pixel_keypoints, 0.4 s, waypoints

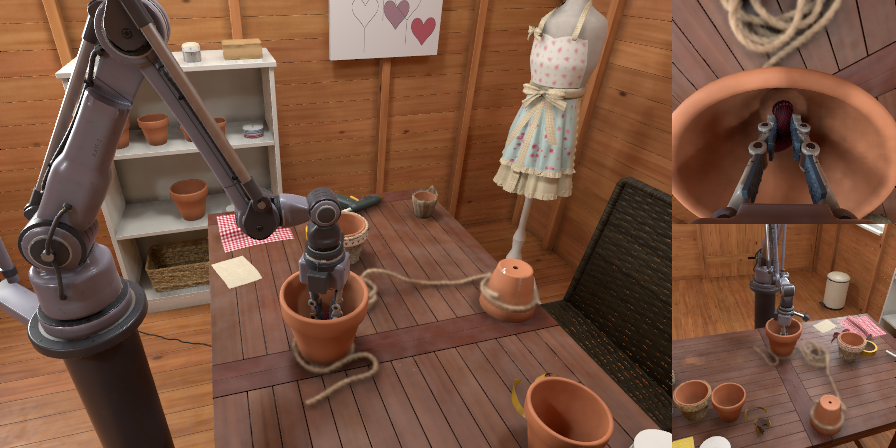R -18 177 811, 1 86 51, 96 13 -23, 17. Camera 638, 0 -86 -51

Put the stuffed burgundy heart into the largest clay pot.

R488576512482650511498655512
